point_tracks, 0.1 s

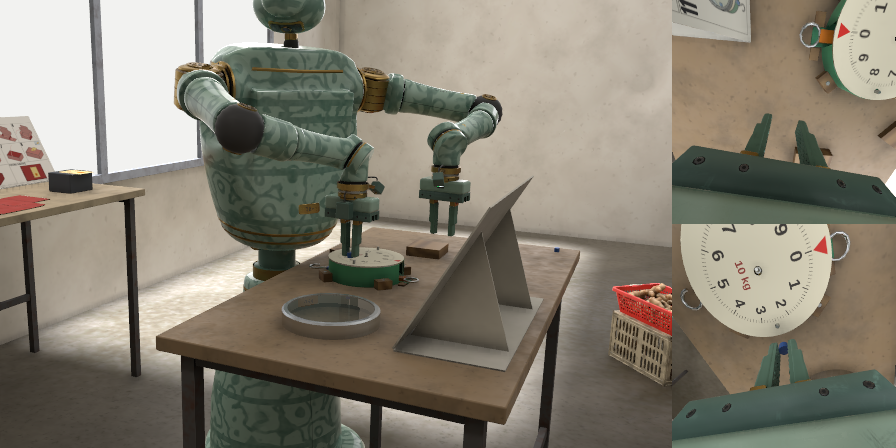R 32 59 1541, -3 98 20, 87 12 -47, 13. L 254 13 1672, -2 98 21, -84 -13 53, 34. Base. Camera 458, 2 -98 -21
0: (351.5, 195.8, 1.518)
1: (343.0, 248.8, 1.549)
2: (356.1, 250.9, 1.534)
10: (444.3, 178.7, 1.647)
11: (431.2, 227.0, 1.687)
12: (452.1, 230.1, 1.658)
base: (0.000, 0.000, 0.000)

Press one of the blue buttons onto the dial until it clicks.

0: (354.4, 195.6, 1.536)
1: (348.2, 248.2, 1.565)
2: (356.4, 249.4, 1.557)
10: (444.2, 178.6, 1.647)
11: (431.0, 227.0, 1.687)
12: (452.2, 230.2, 1.658)
